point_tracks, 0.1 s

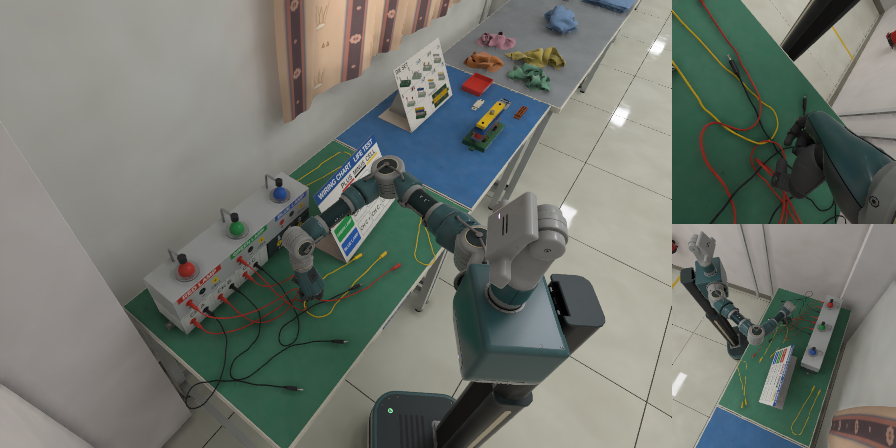R -101 204 1328, -43 47 77, 74 67 0, 11, tips 17 28 106, 18 65 108, 7 44 74, -10 40 66, -21 39 60. Base. Camera 1249, 5 -65 -76
0: (317.7, 274.4, 1.235)
1: (298.5, 285.8, 1.328)
2: (305.9, 292.6, 1.328)
3: (0.017, 0.028, 0.106)
4: (0.018, 0.065, 0.108)
5: (0.007, 0.044, 0.074)
6: (-0.010, 0.040, 0.066)
7: (-0.021, 0.039, 0.060)
base: (0.000, 0.000, 0.000)

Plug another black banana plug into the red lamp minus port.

0: (320.0, 279.9, 1.228)
1: (304.0, 290.3, 1.327)
2: (310.6, 297.7, 1.323)
4: (0.018, 0.065, 0.107)
